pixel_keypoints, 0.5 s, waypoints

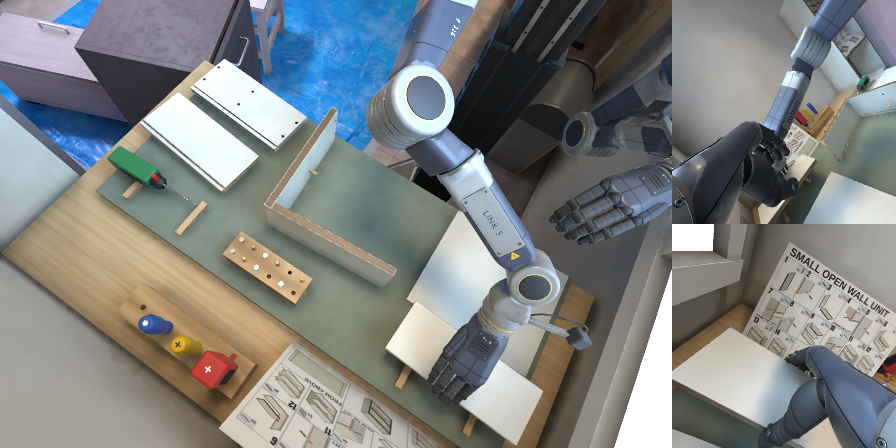R 233 265 696, 1 49 87, -59 71 -39, 96, tips 15 -13 122, 21 106 124, 4 105 125, -12 105 121, -28 100 104. L 366 -8 612, -53 50 68, 76 -7 65, 33, tips 15 -23 124, 21 -71 125, 4 -71 125, -13 -71 122, -27 -74 109. Base. Camera 840, 7 -35 -93

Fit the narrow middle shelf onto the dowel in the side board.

R652678376657661384618737409t499525504i500483504m500492501r500493502l500500500 L810422504736487506722490502t500500500i500500500r500500500l500500500 B500500500
